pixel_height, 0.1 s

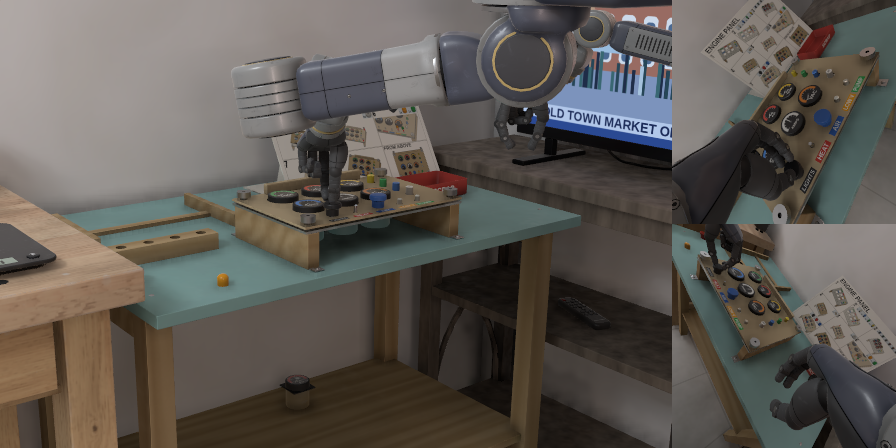R 342 328 1707, 0 100 0, -92 0 39, 23, tips 15 27 124, 24 66 125, 6 66 126, -10 40 66, -21 39 59. L -3 388 1540, 1 100 0, 12 0 -99, 9, tips 16 -36 124, 24 -60 125, 6 -60 125, -10 -41 66, -21 -39 59. Base. Camera 500, 0 27 96, 100 -1 0

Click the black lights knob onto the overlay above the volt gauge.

R520141173500500500501i500500500m500500500r500500500l500500500 L331198105500500500505t500504501i500499500m500498501r500500500l500500500 B500500500
